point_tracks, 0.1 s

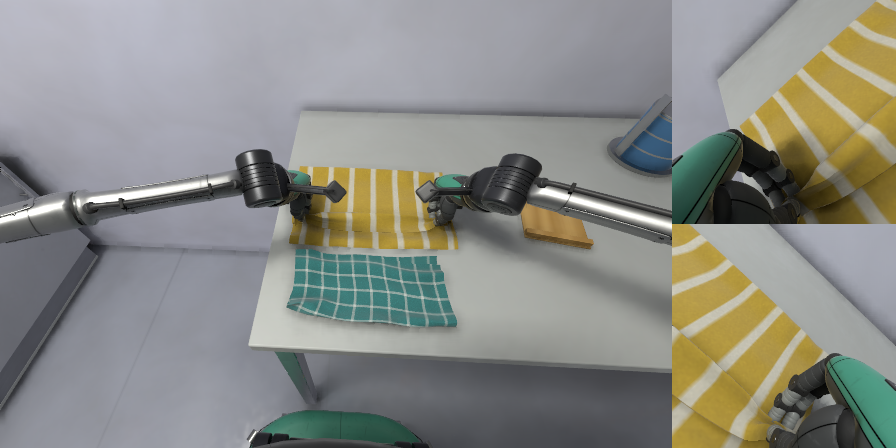R 208 -12 605, 0 62 79, -6 -78 62, 0, tips 17 41 123, 23 56 125, 6 56 124, -10 43 56, -22 42 51. L -72 -20 614, 0 61 79, -16 78 -61, 0, tips 17 -42 122, 23 -56 125, 6 -54 124, -10 -43 56, -22 -42 51. Base. Head 3 46. Camera 489, -1 -62 -79
0: (455.6, 173.2, 0.511)
1: (438.2, 221.2, 0.599)
2: (435.5, 213.6, 0.611)
3: (0.017, 0.041, 0.123)
4: (0.023, 0.056, 0.125)
5: (0.006, 0.056, 0.124)
6: (-0.010, 0.043, 0.056)
7: (-0.022, 0.042, 0.051)
10: (293.9, 169.7, 0.519)
11: (298.9, 217.2, 0.608)
12: (301.1, 209.9, 0.620)
13: (0.017, -0.042, 0.122)
14: (0.023, -0.056, 0.125)
15: (0.006, -0.054, 0.124)
16: (-0.010, -0.043, 0.056)
17: (-0.022, -0.042, 0.051)
base: (0.000, 0.000, 0.000)
head: (0.053, 0.802)

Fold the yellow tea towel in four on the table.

0: (455.4, 173.7, 0.512)
1: (438.1, 221.6, 0.600)
2: (435.4, 214.0, 0.612)
3: (0.017, 0.053, 0.118)
4: (0.022, 0.049, 0.122)
5: (0.006, 0.051, 0.121)
6: (-0.010, 0.043, 0.055)
7: (-0.021, 0.042, 0.051)
10: (294.0, 170.3, 0.521)
11: (299.0, 217.6, 0.609)
12: (301.2, 210.3, 0.621)
13: (0.017, -0.054, 0.117)
14: (0.022, -0.048, 0.122)
15: (0.006, -0.048, 0.121)
17: (-0.021, -0.041, 0.051)
